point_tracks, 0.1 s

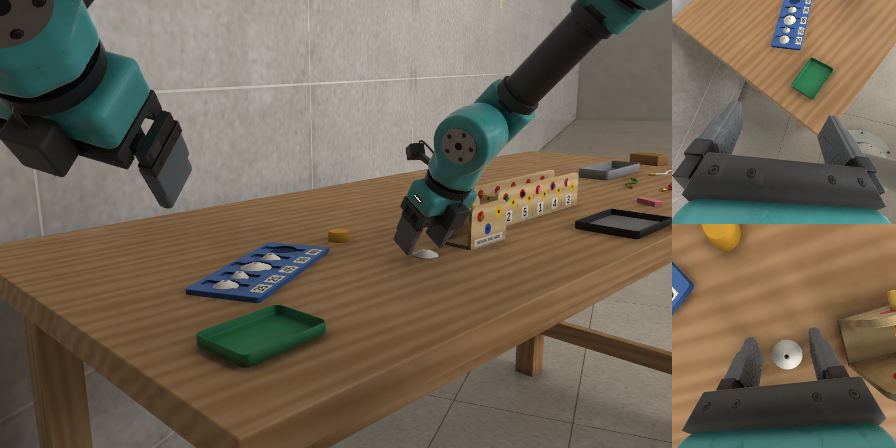R 133 22 1009, -28 75 60, 82 -14 56, 58. L -171 -48 486, 4 45 89, 94 28 -18, 94. Camera 282, -1 -97 -23
0: (450.0, 176.1, 0.937)
1: (401.2, 240.6, 0.987)
2: (438.2, 233.0, 1.031)
10: (37.6, 50.5, 0.379)
11: (177.1, 179.8, 0.476)
12: (44.1, 140.6, 0.496)

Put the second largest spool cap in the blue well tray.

0: (449.8, 179.9, 0.938)
1: (401.1, 244.2, 0.988)
2: (438.0, 236.4, 1.032)
